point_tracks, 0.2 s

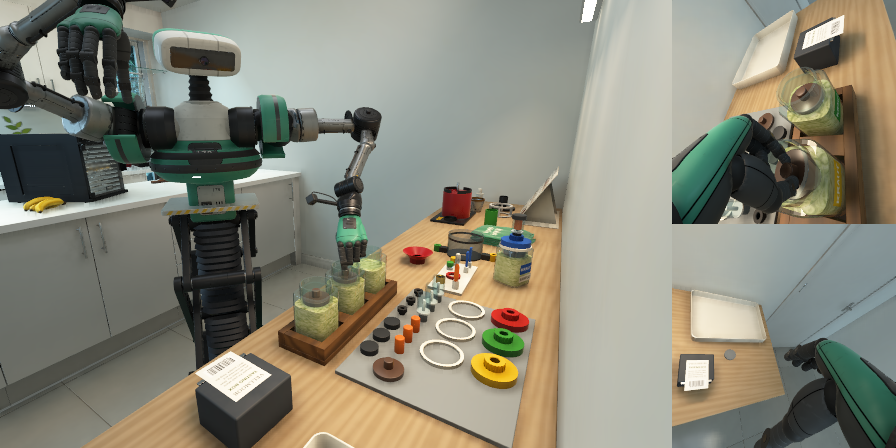R -344 -206 537, 1 96 27, 29 26 -92, 96, tips 15 -12 123, 21 106 124, 4 106 125, -13 107 122, -28 104 102. L 23 117 882, 2 97 26, 0 -26 97, 7, tips 15 -30 123, 16 -60 124, 7 -44 63, -10 -42 56, -22 -42 51. Base. Camera 491, -1 -96 -27
0: (100.7, 5.3, 0.504)
1: (125.8, 95.3, 0.590)
2: (103.7, 88.1, 0.483)
3: (0.015, -0.012, 0.123)
4: (0.021, 0.106, 0.124)
5: (0.004, 0.106, 0.125)
6: (-0.013, 0.107, 0.122)
7: (-0.028, 0.104, 0.102)
10: (343.5, 223.5, 0.850)
11: (343.9, 266.4, 0.894)
12: (344.1, 270.4, 0.869)
13: (0.015, -0.030, 0.123)
14: (0.016, -0.060, 0.124)
15: (0.007, -0.044, 0.063)
16: (-0.010, -0.042, 0.056)
17: (-0.022, -0.042, 0.051)
base: (0.000, 0.000, 0.000)

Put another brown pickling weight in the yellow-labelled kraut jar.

0: (100.7, 5.3, 0.503)
1: (125.9, 95.3, 0.589)
2: (103.8, 88.2, 0.483)
10: (343.5, 221.3, 0.848)
11: (343.8, 263.0, 0.902)
12: (344.2, 269.8, 0.858)
13: (0.016, -0.018, 0.124)
14: (0.014, -0.073, 0.126)
16: (-0.011, -0.043, 0.056)
17: (-0.021, -0.042, 0.051)
